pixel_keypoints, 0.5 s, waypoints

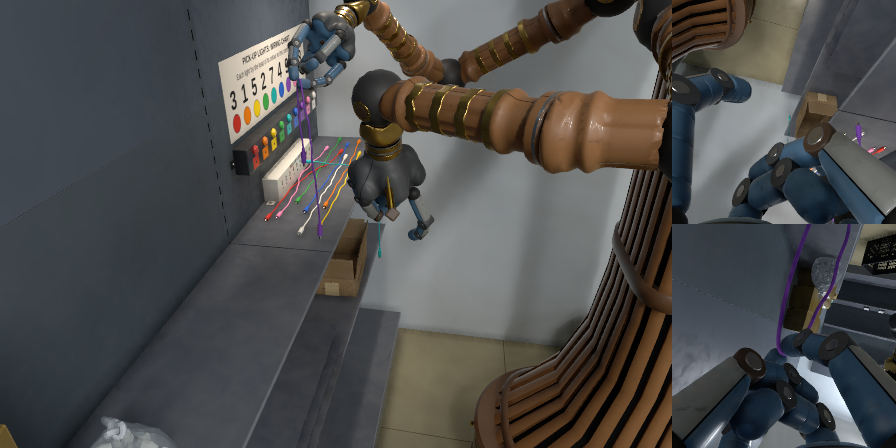R -78 -309 1054, -48 78 -41, 58 -7 -81, 0, tips 0 27 137, 10 0 178, 0 -24 95, -10 0 177. L 104 -11 951, 14 62 77, -68 63 -38, 0, tips 0 -27 137, 54 0 179, 0 23 91, -55 0 179. Base. Camera 1641, -5 -88 -48

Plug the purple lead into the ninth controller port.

R492241512461300526465297525t500508484i494500497m500500511r507500496 L549425500t500493486i500500500m500499511r500500500 B500500500
